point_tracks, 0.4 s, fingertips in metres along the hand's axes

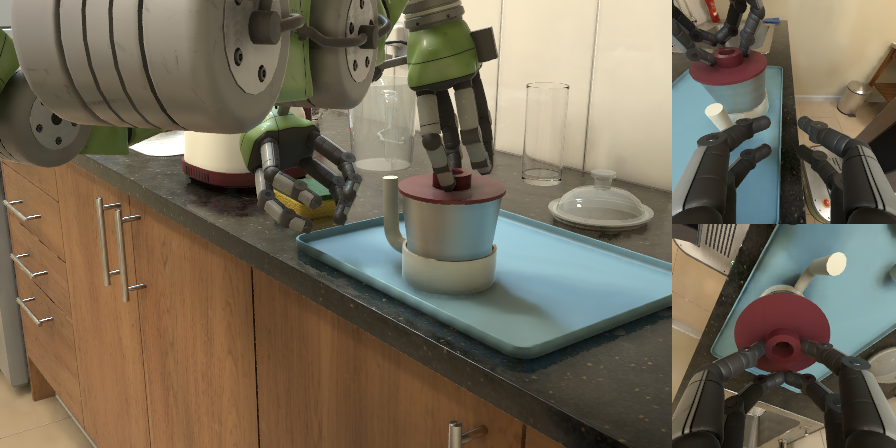R 136 -58 856, 25 94 24, 29 -30 91, 33, tips 18 -25 147, 18 24 146, -18 6 141, -18 -6 141. L -12 -19 920, 49 69 -53, -83 18 -53, 29, tips 19 22 147, 18 -23 146, -18 -22 147, -18 23 146. Base. Camera 333, -1 -95 -30
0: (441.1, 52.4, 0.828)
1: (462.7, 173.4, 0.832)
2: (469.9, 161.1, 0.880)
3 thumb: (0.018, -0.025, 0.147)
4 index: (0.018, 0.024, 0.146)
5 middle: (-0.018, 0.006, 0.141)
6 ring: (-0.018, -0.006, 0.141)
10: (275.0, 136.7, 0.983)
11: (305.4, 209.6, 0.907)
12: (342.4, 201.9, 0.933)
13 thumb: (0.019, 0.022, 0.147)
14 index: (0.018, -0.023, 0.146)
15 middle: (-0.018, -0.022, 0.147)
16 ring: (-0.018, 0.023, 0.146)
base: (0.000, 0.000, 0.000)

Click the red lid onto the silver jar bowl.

0: (442.1, 54.8, 0.828)
1: (464.9, 173.9, 0.839)
2: (470.1, 164.9, 0.873)
3 thumb: (0.019, -0.009, 0.142)
4 index: (0.016, 0.003, 0.139)
5 middle: (-0.018, 0.003, 0.139)
6 ring: (-0.018, -0.004, 0.140)
10: (275.2, 136.7, 0.982)
11: (305.4, 209.7, 0.906)
12: (342.7, 202.0, 0.933)
13 thumb: (0.019, 0.022, 0.146)
14 index: (0.018, -0.023, 0.147)
15 middle: (-0.018, -0.022, 0.146)
